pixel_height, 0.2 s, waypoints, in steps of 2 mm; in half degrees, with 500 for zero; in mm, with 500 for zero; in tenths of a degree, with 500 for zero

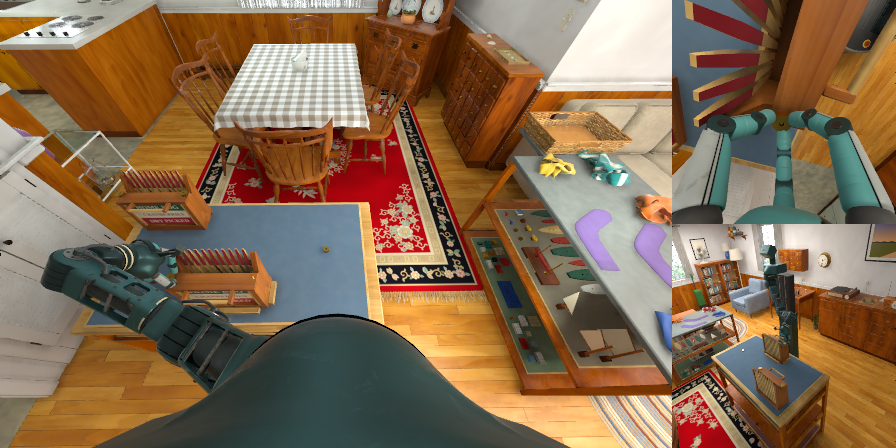R -474 627 272, -1 100 6, -21 6 -98, 17, tips 0 -21 151, 13 7 151, -13 7 151. Base. Camera 1692, 0 81 59, 100 0 0

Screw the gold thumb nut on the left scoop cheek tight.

R168276532500533502485t500521490i477487484m524486483 B500500500
